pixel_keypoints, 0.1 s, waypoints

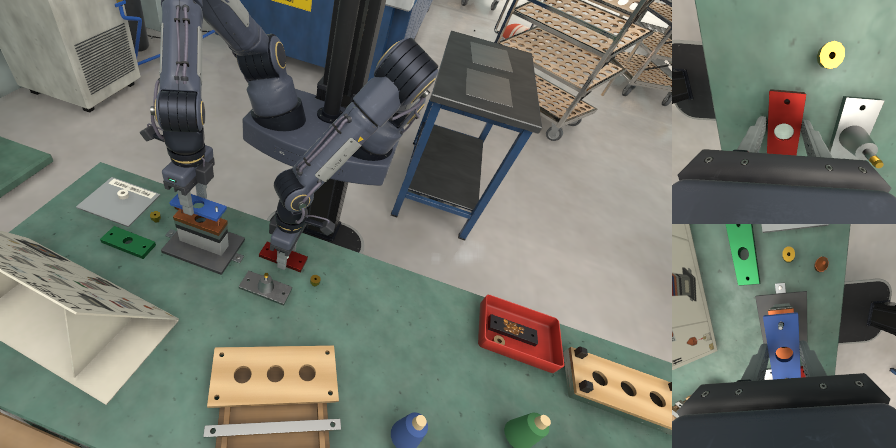R -311 -50 838, -15 67 73, 30 -67 68, 43. L -123 79 950, -16 67 73, -32 66 -68, 51. Base. Camera 1576, 16 -67 -73

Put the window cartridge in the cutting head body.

R352401499352477503366454495 L454498500447552515453539486 B501501500
